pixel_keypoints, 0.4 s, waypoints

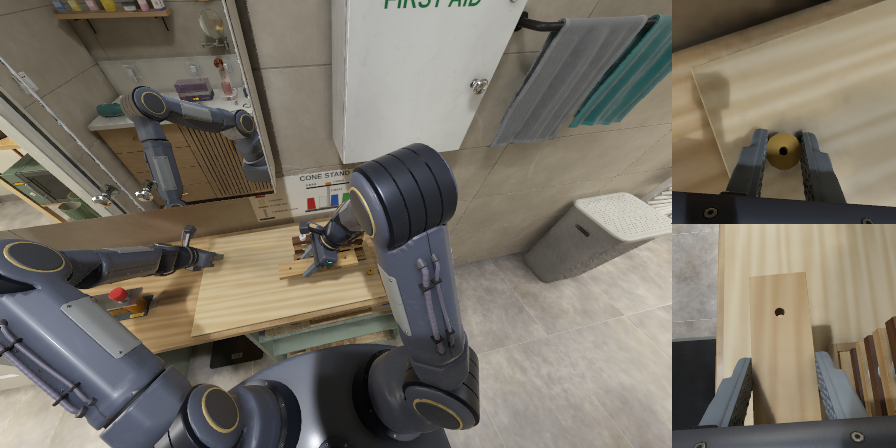R -89 124 678, -56 63 54, -22 -74 63, 47. L -446 119 835, 16 11 98, 96 21 -18, 25. Base. Camera 742, 0 -65 -76

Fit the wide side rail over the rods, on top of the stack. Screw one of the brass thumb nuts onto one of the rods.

R506473457483526465480503459 L355548500385547501376545499 B500500500
